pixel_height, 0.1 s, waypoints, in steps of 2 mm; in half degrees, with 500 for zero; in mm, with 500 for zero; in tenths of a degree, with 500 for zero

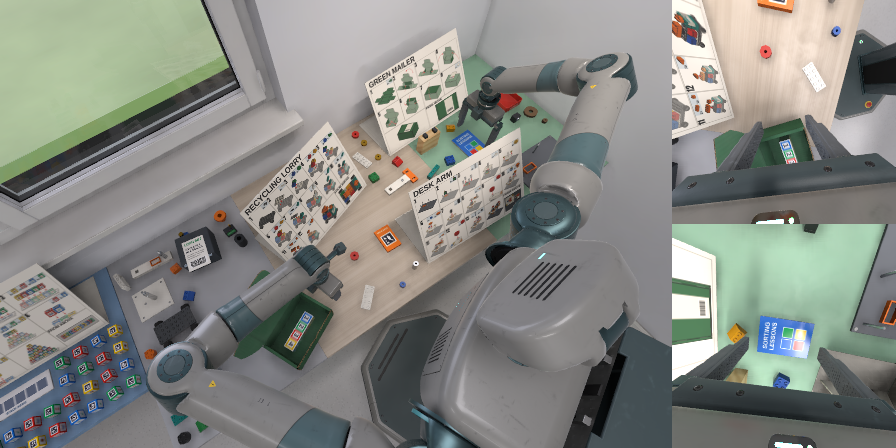R 425 1127 862, 0 100 0, 57 0 -82, 128. L -116 1045 272, 2 100 5, 77 1 -64, 78. Base. Camera 1197, -7 91 41, 100 8 0

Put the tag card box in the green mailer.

R473134035500499500500 L346263076502508497508 B500499500
